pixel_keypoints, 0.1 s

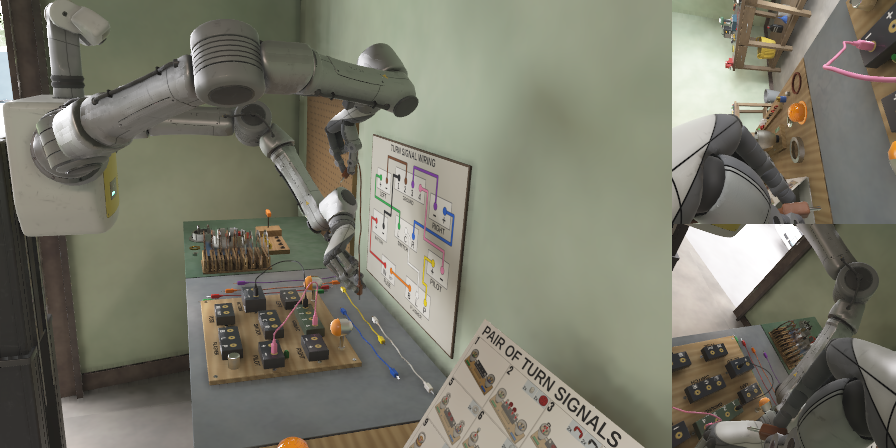R 23 -123 1159, 11 92 39, -67 -22 71, 1, tips 17 38 134, 17 62 135, 7 48 68, -11 46 60. L 49 146 1275, 56 80 -21, 59 -20 79, 2, tips 16 -36 134, 17 -62 136, 7 -47 80, -11 -44 71. Base. Camera 680, 3 -96 -27

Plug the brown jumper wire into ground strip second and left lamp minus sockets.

R504331501512415503507414499t499509497i501492497m500500500r500499501 L492529500521589498518591503t500489496i501511495m500500498r500500498 B500500500
